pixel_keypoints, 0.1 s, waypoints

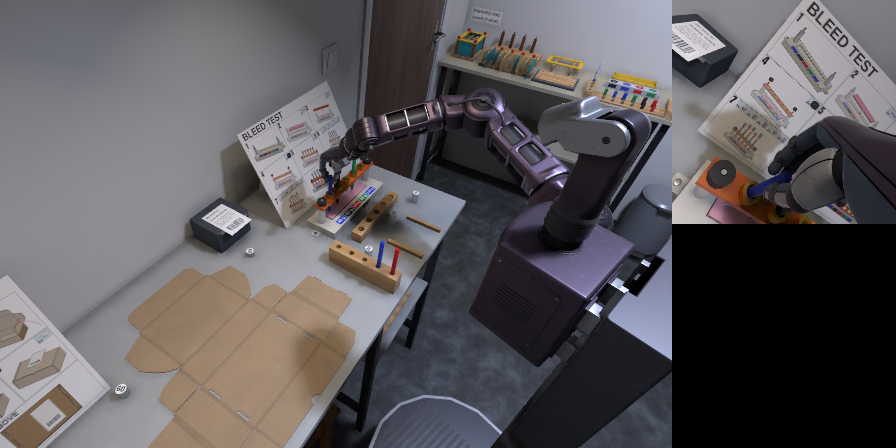R -14 -125 1130, -3 72 69, -78 -45 44, 9, tips 13 29 105, 20 49 106, 6 52 106, -9 35 50, -18 34 45. Base. Camera 843, 3 -73 -69

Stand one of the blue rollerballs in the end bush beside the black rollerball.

R495375500500436497488426502t500491499i500509500m500509499r500499502l500500501 B500500500
